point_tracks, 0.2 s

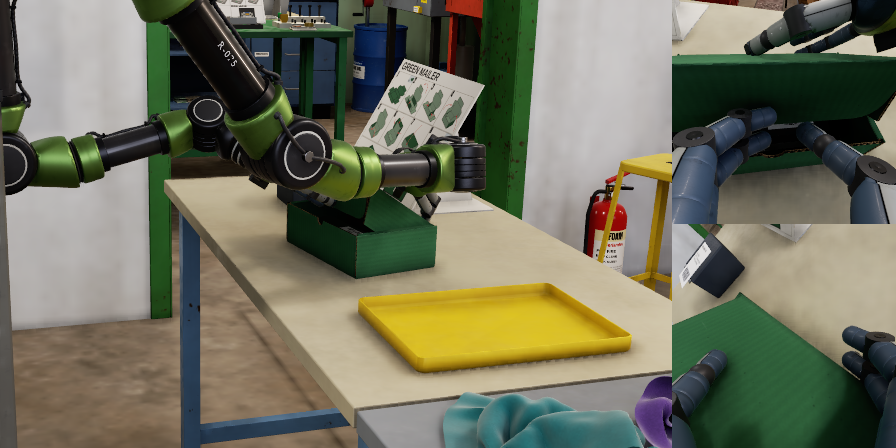R 106 -44 1993, -16 37 92, 86 50 -6, 96, tips 0 -57 145, 12 55 146, -12 56 147. L -21 -47 1939, 77 47 42, 34 26 -91, 18, tips 0 19 145, 12 -15 145, -12 -18 146. Base. Camera 1384, 3 -96 -26
0: (409.5, 170.7, 1.883)
1: (366.8, 182.1, 1.996)
2: (422.9, 214.8, 1.990)
3: (0.000, -0.057, 0.145)
4: (0.012, 0.055, 0.146)
5: (-0.012, 0.056, 0.147)
10: (267.2, 161.8, 1.888)
11: (326.3, 198.7, 1.922)
12: (319.1, 193.6, 1.956)
13: (0.000, 0.019, 0.145)
14: (0.012, -0.015, 0.145)
15: (-0.012, -0.018, 0.146)
base: (0.000, 0.000, 0.000)

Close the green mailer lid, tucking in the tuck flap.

0: (408.4, 171.8, 1.883)
1: (367.1, 185.7, 1.997)
2: (424.1, 215.3, 1.989)
3: (0.000, -0.056, 0.145)
5: (-0.012, 0.055, 0.147)
10: (267.5, 165.8, 1.894)
11: (327.1, 203.4, 1.922)
12: (319.3, 197.2, 1.963)
13: (0.000, 0.020, 0.145)
14: (0.012, -0.026, 0.148)
15: (-0.012, -0.019, 0.146)
